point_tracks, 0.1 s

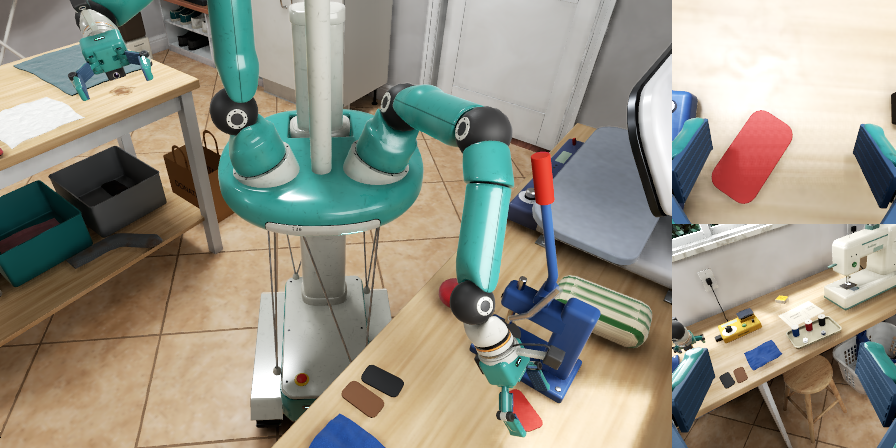R -368 -233 837, 42 70 -58, -90 37 -21, 96. L 339 324 865, 50 84 20, -61 51 -60, 96. Camera 858, 0 -77 -64
0: (103.9, 47.9, 0.906)
1: (149.1, 73.0, 0.849)
2: (80.0, 94.7, 0.824)
10: (500.9, 355.6, 0.841)
11: (517.5, 435.9, 0.830)
12: (542.9, 386.6, 0.900)

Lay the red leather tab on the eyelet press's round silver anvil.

0: (104.0, 47.9, 0.906)
1: (149.1, 73.0, 0.849)
2: (80.1, 94.6, 0.824)
10: (501.2, 356.4, 0.848)
11: (520.5, 430.5, 0.845)
12: (540.4, 391.7, 0.900)
